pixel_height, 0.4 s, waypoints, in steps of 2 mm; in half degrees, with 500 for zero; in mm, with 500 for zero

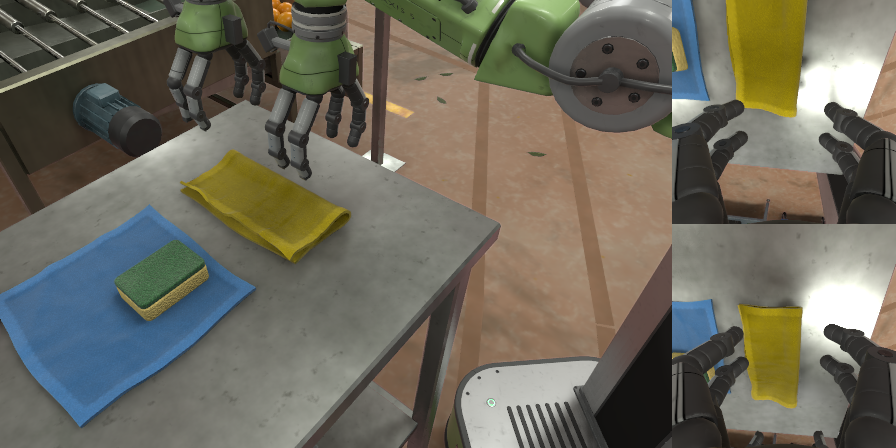R -175 386 657, -4 100 -6, 63 7 78, 80, tips 18 -48 147, 18 48 147, -18 48 147, -18 -48 147. L -30 386 544, -4 100 -6, 63 7 77, 80, tips 18 48 147, 18 -48 146, -18 -48 147, -18 47 146. Camera 1358, -2 69 72, 100 2 0

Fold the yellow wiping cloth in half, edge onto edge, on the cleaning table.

done
